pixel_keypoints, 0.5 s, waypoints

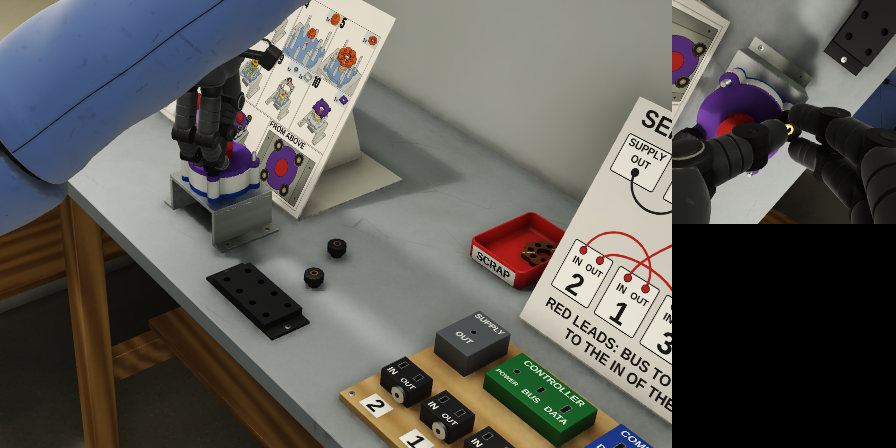R -154 -96 1367, -5 82 57, -35 52 -78, 0, tips 0 -9 174, 15 13 178, -15 15 178. Camera 832, 5 -82 -56

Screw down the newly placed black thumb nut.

R378261500389388496370390504t500498501i500498499m500497499
